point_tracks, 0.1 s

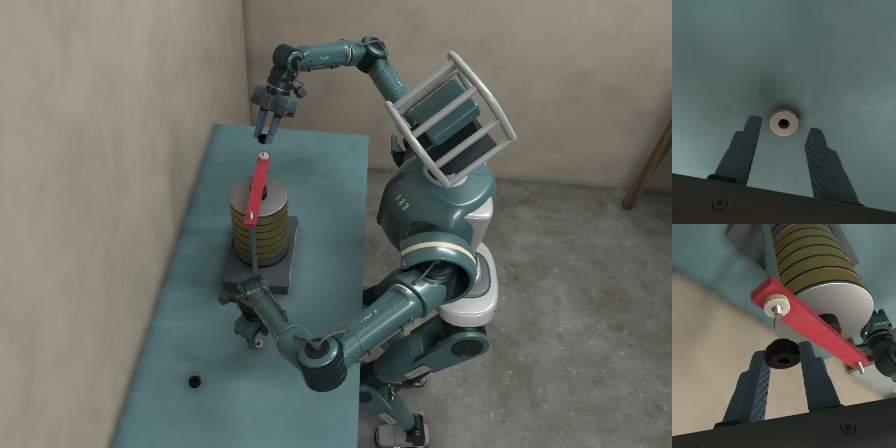R -190 -230 1542, -33 89 32, 83 44 -34, 27. L -200 293 1506, -5 67 74, 55 -59 58, 40. Base. Camera 1353, 5 -67 -74
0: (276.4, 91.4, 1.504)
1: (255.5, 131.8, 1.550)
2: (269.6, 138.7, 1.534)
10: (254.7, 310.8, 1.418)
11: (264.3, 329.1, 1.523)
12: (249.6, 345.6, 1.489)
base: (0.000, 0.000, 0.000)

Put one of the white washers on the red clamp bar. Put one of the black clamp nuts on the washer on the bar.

0: (276.4, 91.4, 1.505)
1: (259.5, 133.8, 1.546)
2: (265.6, 136.7, 1.539)
10: (254.7, 310.6, 1.417)
11: (263.9, 329.3, 1.522)
12: (249.9, 344.9, 1.489)
